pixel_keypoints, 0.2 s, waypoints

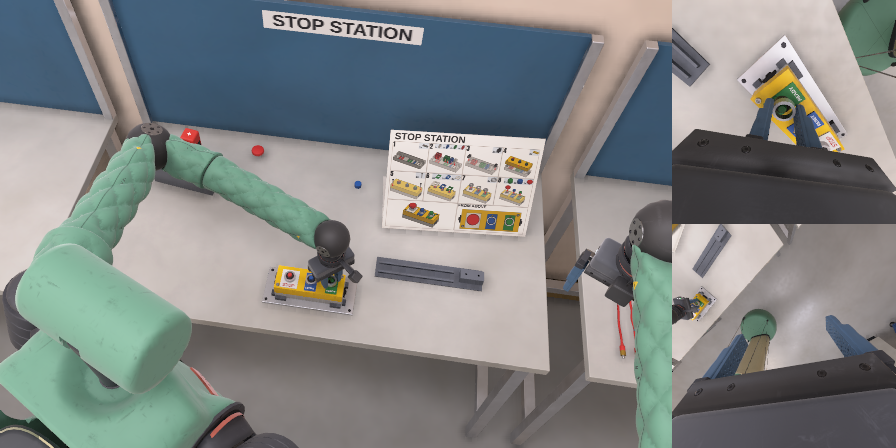R 427 126 973, -2 55 84, 80 51 -31, 110. L -13 148 1618, -1 54 84, -86 42 -29, 29. Base. Camera 1525, 2 -54 -84

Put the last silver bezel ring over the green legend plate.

R799562500729584500805650500 L495547498488586499501576497 B500500500
